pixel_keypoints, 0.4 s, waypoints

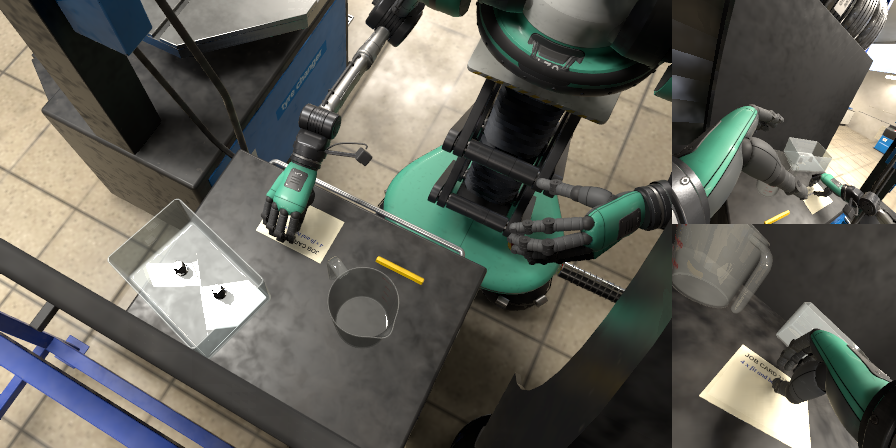R -84 14 1147, -14 70 70, -39 62 -69, 19, tips 15 31 124, 21 64 125, 4 65 125, -13 65 122, -28 67 109. L 269 -23 795, -83 -18 52, 52 -58 63, 96, tips 15 12 123, 21 -106 124, 4 -106 125, -13 -107 122, -28 -104 102. Camera 1826, -3 -39 -92

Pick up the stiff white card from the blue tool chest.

R480432506477489507469511504t501497500i500500500m500500500l500500500 L789497500
